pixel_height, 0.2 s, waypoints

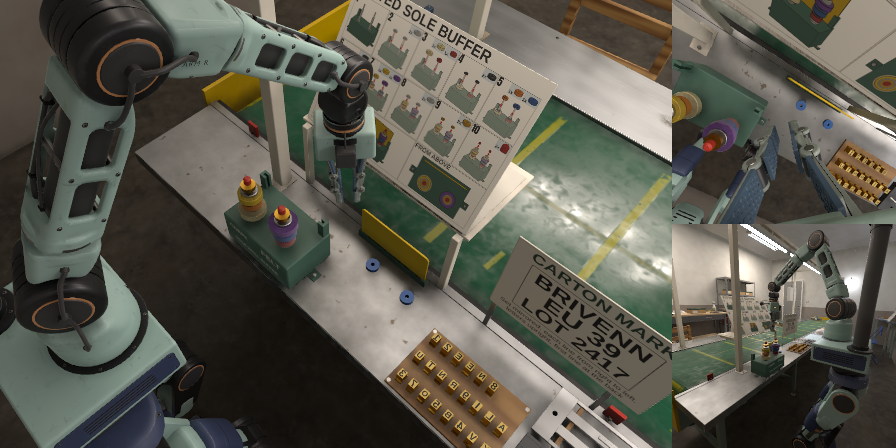R 22 811 631, 5 100 3, 100 -5 3, 18. Base. Camera 1060, 0 82 57, 100 0 0

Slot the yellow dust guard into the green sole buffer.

R358196229500482497500 B500500500
